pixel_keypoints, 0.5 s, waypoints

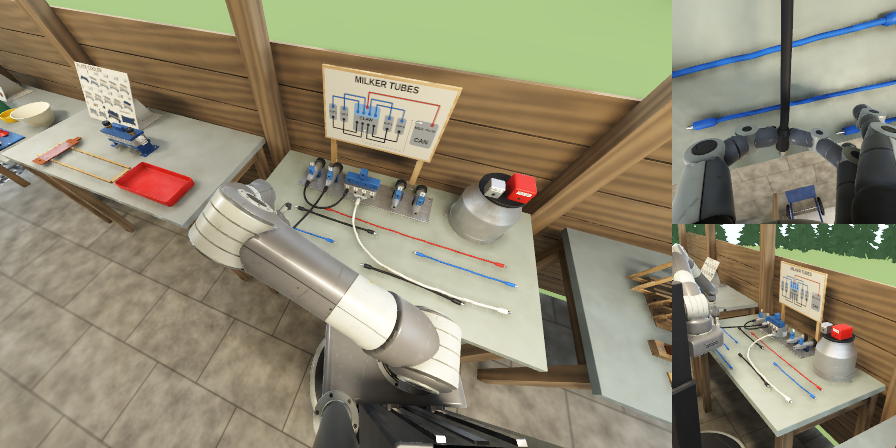R -225 74 935, 8 59 80, 79 46 -41, 10, tips 0 -19 157, 30 98 175, 0 15 159, -30 97 175. Base. Head 2 56. Camera 863, 0 -56 -83

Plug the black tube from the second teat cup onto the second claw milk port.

R450490490455516487459517497t500517490i500497501m500474482r500497501 B500500500 E500500
